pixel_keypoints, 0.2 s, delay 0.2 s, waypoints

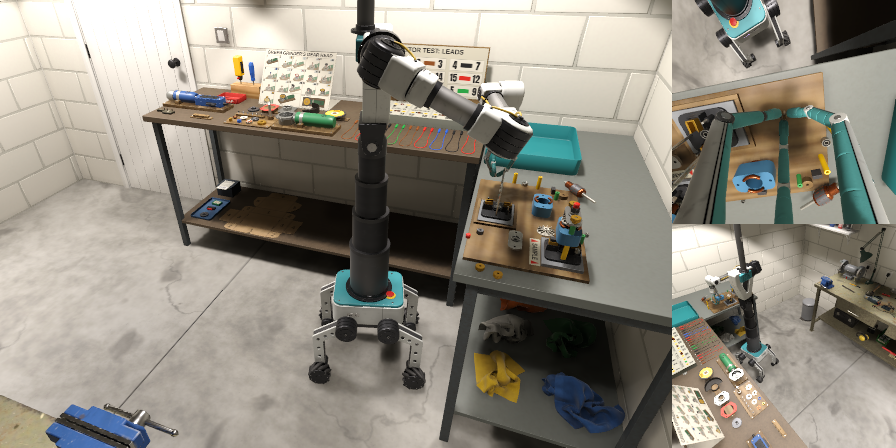R 578 -185 1604, 3 84 55, 88 -28 38, 9, tips 0 -11 198, 10 6 199, -9 5 198. Base. Camera 1658, -2 -84 -54

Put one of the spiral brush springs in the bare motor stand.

R666351407657403412661402409t500507498i487493495m512495496 B500500500
